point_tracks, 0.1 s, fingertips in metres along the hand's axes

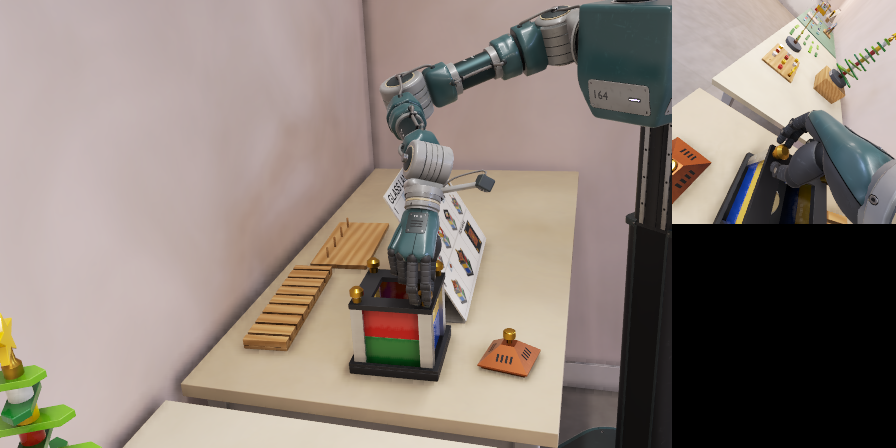R 151 116 1192, 9 92 37, -36 38 -85, 29, tips 16 25 124, 23 69 125, 6 69 125, -10 41 63, -21 39 57. Base. Camera 714, -9 -93 -36
0: (421.6, 225.9, 1.148)
1: (428.2, 285.0, 1.213)
2: (420.9, 298.5, 1.171)
3 thumb: (0.016, 0.025, 0.124)
4 index: (0.023, 0.069, 0.125)
5 middle: (0.006, 0.069, 0.125)
6 ring: (-0.010, 0.041, 0.063)
7 little: (-0.021, 0.039, 0.057)
base: (0.000, 0.000, 0.000)

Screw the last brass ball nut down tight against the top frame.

0: (420.1, 225.7, 1.148)
1: (422.6, 285.0, 1.215)
2: (424.4, 298.6, 1.169)
3 thumb: (0.015, 0.025, 0.124)
6 ring: (-0.010, 0.041, 0.065)
7 little: (-0.021, 0.039, 0.059)
